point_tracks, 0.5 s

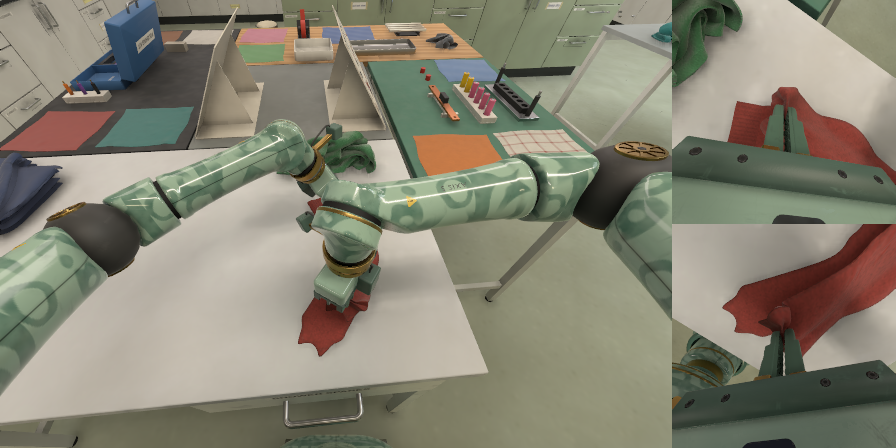R 16 125 468, 0 65 76, 51 -66 56, 5. L 15 -70 631, 51 31 80, 47 68 -56, 4. Base. Head 0 50. Camera 1331, 0 -64 -77
0: (347.2, 257.5, 0.377)
1: (340.9, 301.5, 0.461)
2: (347.9, 290.0, 0.475)
10: (311.4, 168.6, 0.535)
11: (344.0, 196.1, 0.624)
12: (339.0, 189.7, 0.638)
base: (0.000, 0.000, 0.000)
head: (0.001, 0.872)

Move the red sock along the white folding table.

0: (336.8, 269.8, 0.399)
1: (333.0, 308.8, 0.484)
2: (339.1, 299.0, 0.496)
10: (304.1, 180.4, 0.557)
11: (336.3, 205.1, 0.647)
12: (332.1, 199.4, 0.659)
